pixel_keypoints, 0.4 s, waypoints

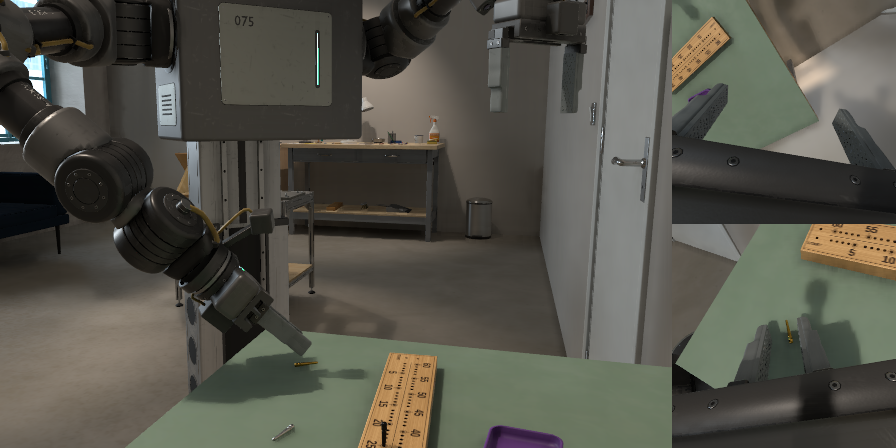R -50 139 744, 69 63 36, 34 15 -93, 28. L 247 -150 757, 0 99 16, 87 -8 48, 110. Camera 296, 0 -99 -17

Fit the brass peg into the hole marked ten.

R388610498457688493466702513 L702167500
